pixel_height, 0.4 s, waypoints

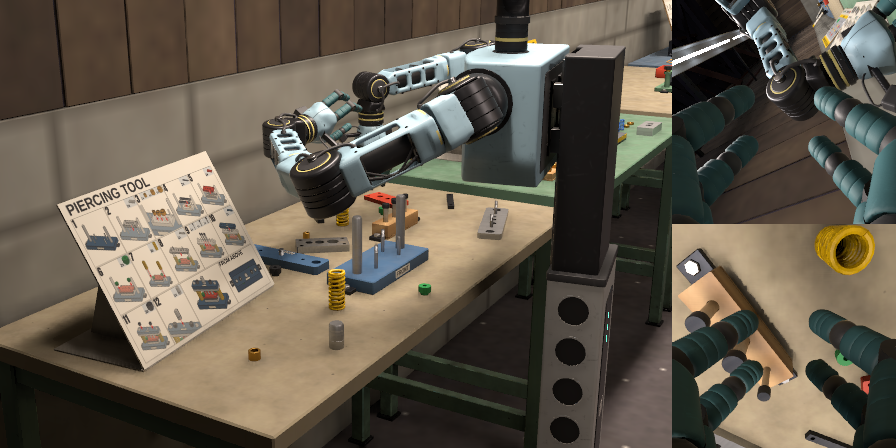R 78 545 2083, 0 100 0, -44 0 90, 30, tips 19 -23 131, 19 23 131, -19 23 131, -19 -23 131. L 18 353 1915, 60 -8 80, -42 82 40, 35, tips 19 26 131, 19 -26 131, -19 -25 131, -19 25 131. Base. Camera 665, 0 30 95, 100 1 0

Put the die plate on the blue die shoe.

R370178121500501500501t500500500i500500500m500500500r500500500 L359158204508582641501i500500500m500500500r500500500 B500500500
